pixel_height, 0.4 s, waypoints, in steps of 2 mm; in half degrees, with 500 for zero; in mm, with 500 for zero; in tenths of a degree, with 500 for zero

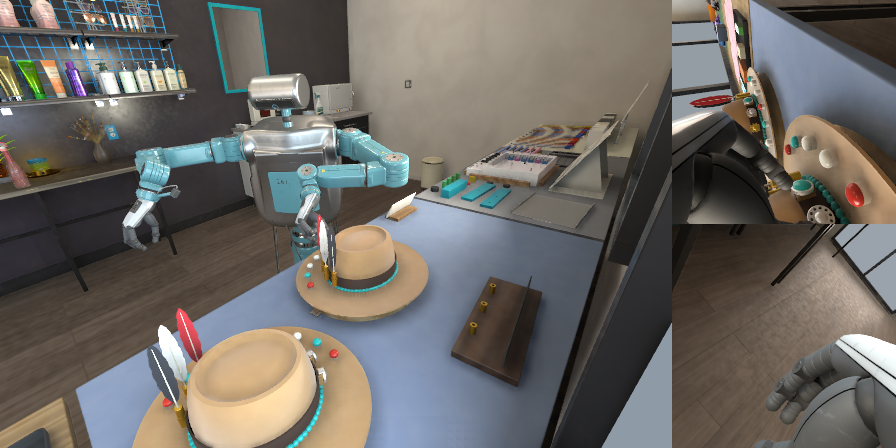R -621 434 834, 1 100 9, -59 8 -81, 25, tips 15 27 124, 24 67 125, 6 67 125. L -65 427 790, 59 64 -48, 63 0 78, 19, tips 15 -23 124, 15 -71 125, 7 -43 74. Base. Camera 1320, -3 44 90, 100 6 0

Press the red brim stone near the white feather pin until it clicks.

R147242443500500500499t500500500i500500500m500500500 L323235450504498506501t500500500i500500500m500500500 B500500500
